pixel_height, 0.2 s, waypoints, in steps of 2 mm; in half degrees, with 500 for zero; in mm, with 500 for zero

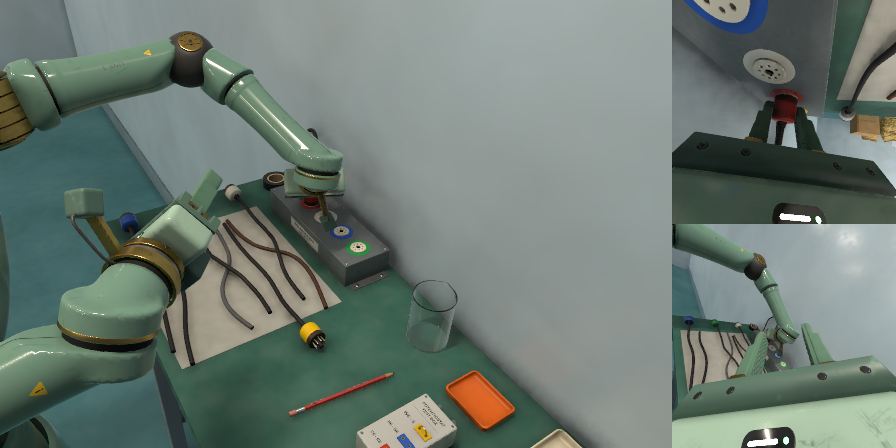R -148 335 512, 12 0 99, 70 -71 -9, 48. L -30 599 935, -7 70 71, -99 0 -11, 30. Camera 1525, 2 58 81, 100 -3 0

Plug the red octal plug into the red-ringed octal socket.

R197194595500500500500 L310195459497500501470
